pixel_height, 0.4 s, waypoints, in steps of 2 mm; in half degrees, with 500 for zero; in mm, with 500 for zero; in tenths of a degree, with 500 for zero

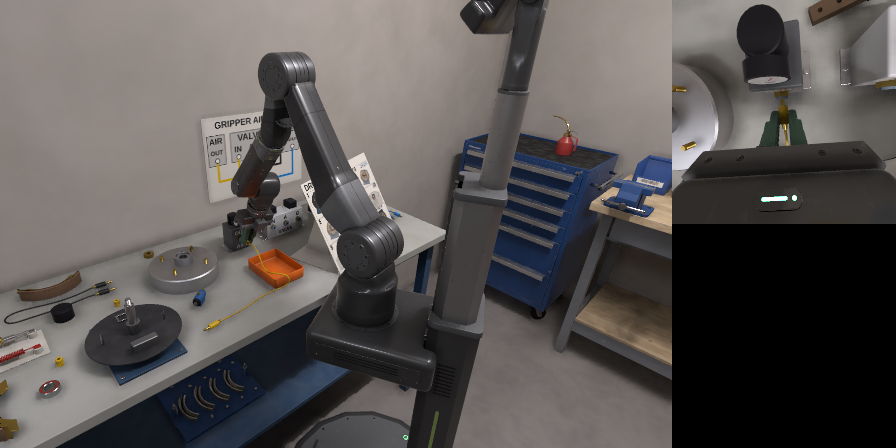R -266 654 1169, -32 93 16, 73 14 67, 13. Base. Camera 1568, 2 45 89, 100 -4 0

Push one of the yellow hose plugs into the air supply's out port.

R243236458500500500487 B500500500
